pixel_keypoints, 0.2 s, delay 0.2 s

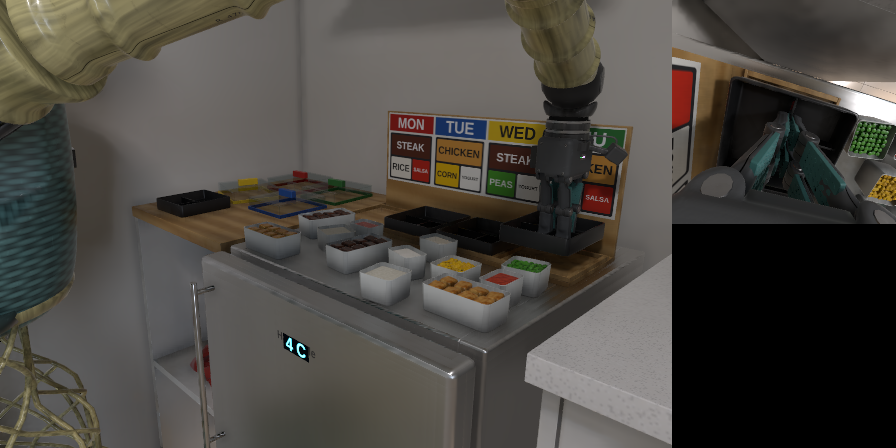R 356 6 877, 1 96 28, -74 19 -65, 2. Base. Camera 315, -1 -96 -27

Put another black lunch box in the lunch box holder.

R726404504720511502715514506 B500500500
